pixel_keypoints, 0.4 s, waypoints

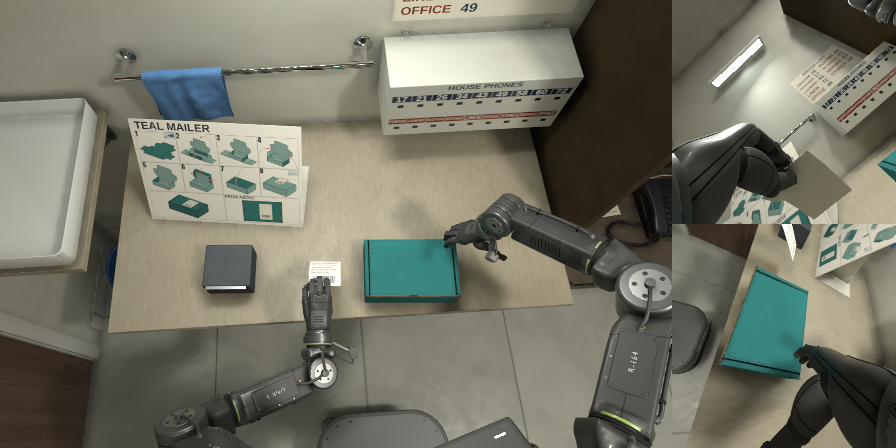R 334 70 1176, 41 55 72, -78 -20 60, 81, tips 12 -31 89, 18 110 89, 3 111 91, -11 112 87, -26 105 69. L -27 136 1131, -1 -60 80, 1 80 60, 0, tips 13 -33 104, 18 -43 105, 3 -44 105, -10 -41 102, -23 -40 91. Base. Camera 2052, -1 -39 -92

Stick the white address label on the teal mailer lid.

R626501500658549500618534500t501499499i500500500m500500500r500500500l500500500 L571626512565573509565563509t500496498i499502499m500501499r500500500l500500500 B500500500
